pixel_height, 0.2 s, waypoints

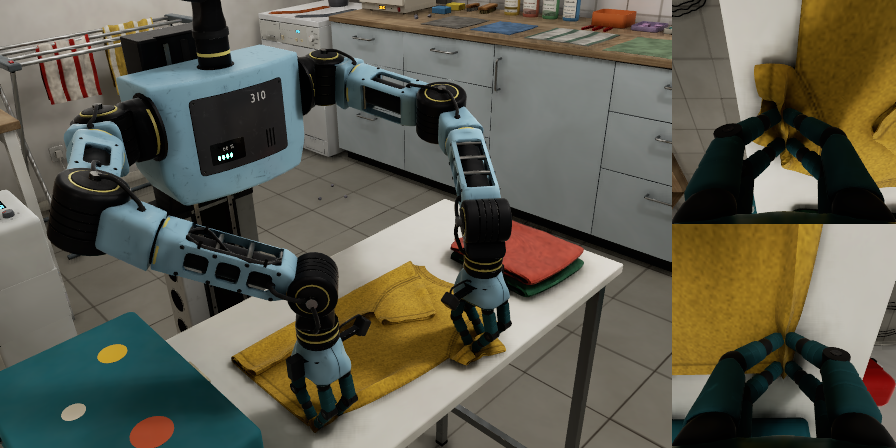R -59 671 685, 0 100 0, 65 0 -76, 0, tips 19 -7 131, 19 8 132, -19 7 132, -19 -8 132. L 197 671 837, 0 100 0, -65 0 76, 0, tips 19 5 131, 19 -9 131, -19 -5 131, -19 10 131. Base. Camera 688, -3 47 88, 100 6 0

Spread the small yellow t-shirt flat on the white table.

R324407022498500498501t500532476i500454458m500455457r500544460 L478330028498500498500t500468476i500545461m500542461r500457463 B500500500
